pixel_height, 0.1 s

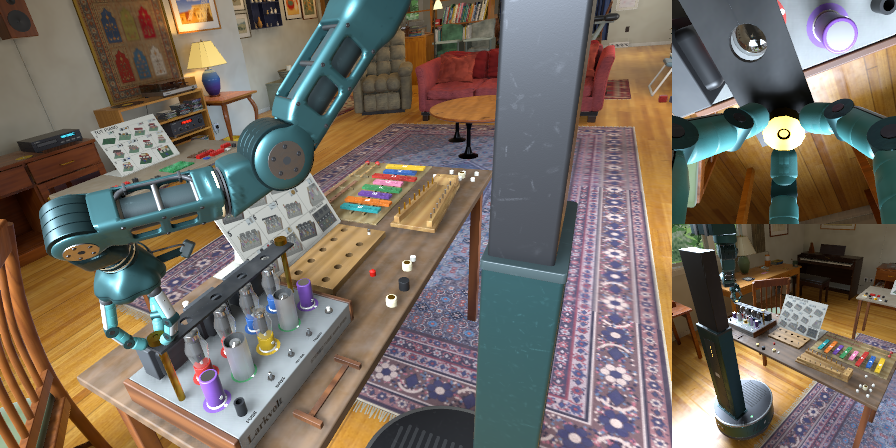R -346 416 501, 0 100 0, 13 0 -99, 25, tips 0 -20 153, 18 10 152, -19 11 153. Base. Camera 627, -6 45 89, 99 12 0

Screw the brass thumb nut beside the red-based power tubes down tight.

R153329218500500500503t500497499i502501499m498501499 B500500500
